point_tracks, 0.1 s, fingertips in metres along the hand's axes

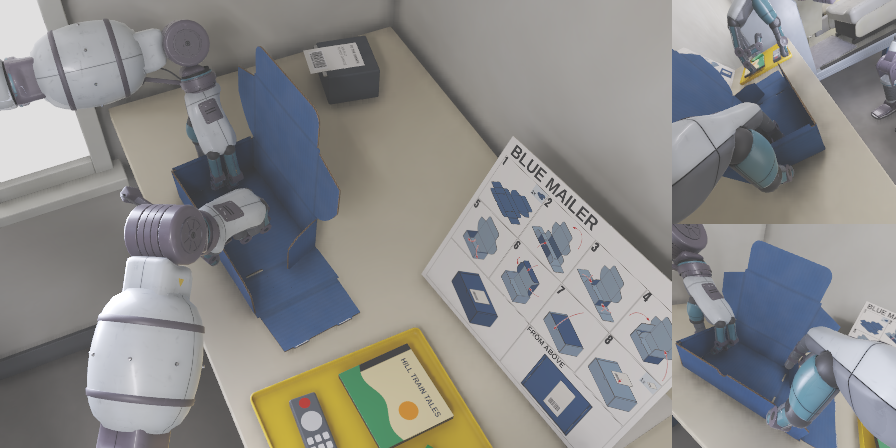R -161 25 1302, -4 42 91, 77 -57 30, 51, tips 22 9 153, 22 107 154, 9 54 93. L -233 -98 1515, -6 62 78, -57 -67 48, 22, tips 21 -40 152, 30 -81 155, 6 -83 154. Base. Camera 1141, 0 -63 -77
0: (231.2, 206.3, 1.193)
1: (219.1, 250.9, 1.292)
2: (254.1, 225.9, 1.313)
3 thumb: (0.022, 0.009, 0.153)
4 index: (0.022, 0.107, 0.154)
5 middle: (0.009, 0.054, 0.093)
10: (208.6, 126.7, 1.421)
11: (207.2, 164.6, 1.525)
12: (218.2, 178.7, 1.505)
13 thumb: (0.021, -0.040, 0.152)
14 index: (0.030, -0.081, 0.155)
15 middle: (0.006, -0.083, 0.154)
base: (0.000, 0.000, 0.000)

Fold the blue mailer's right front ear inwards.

0: (243.3, 229.0, 1.177)
1: (227.9, 265.5, 1.281)
2: (266.4, 244.7, 1.297)
10: (207.9, 130.1, 1.413)
11: (203.4, 162.2, 1.525)
12: (221.4, 184.9, 1.494)
13 thumb: (0.021, -0.024, 0.153)
14 index: (0.030, -0.093, 0.155)
15 middle: (0.006, -0.096, 0.154)
